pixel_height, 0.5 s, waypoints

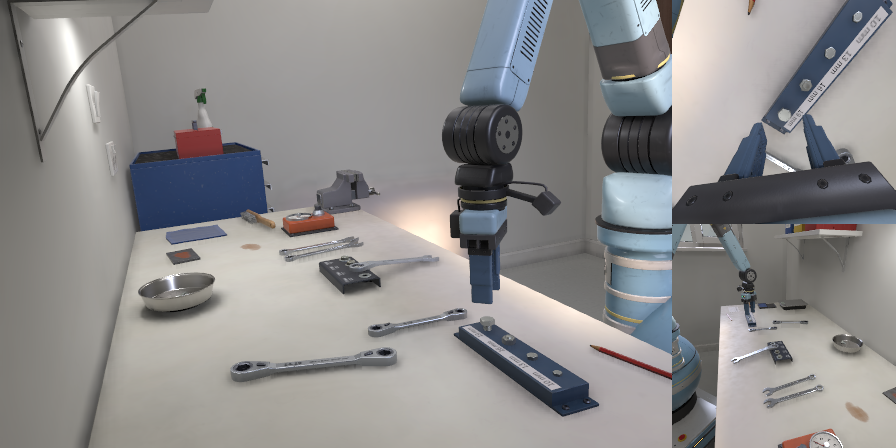R 197 286 744, 0 100 0, -44 0 -90, 47. Camera 372, -2 22 97, 100 9 0

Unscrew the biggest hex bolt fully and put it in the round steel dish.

R486313046500497500483
